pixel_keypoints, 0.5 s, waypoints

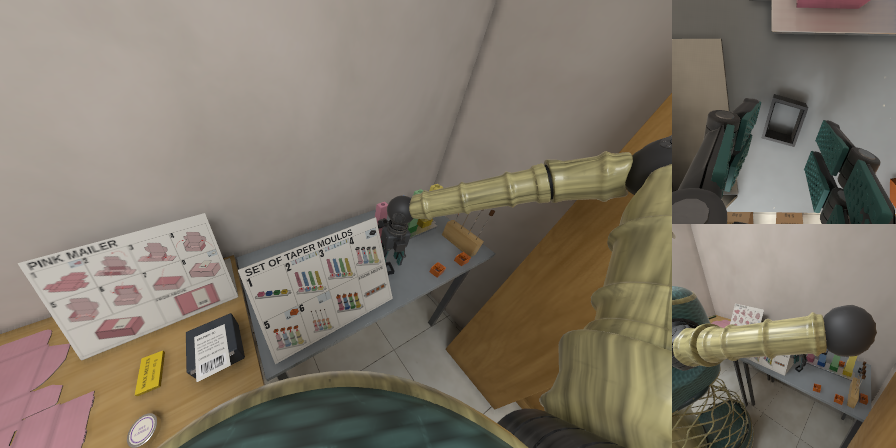R 199 129 831, 1 74 67, 98 -14 15, 52. Base. Camera 721, 0 -74 -67

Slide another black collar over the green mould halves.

R556530539542564535559559535 B500500500
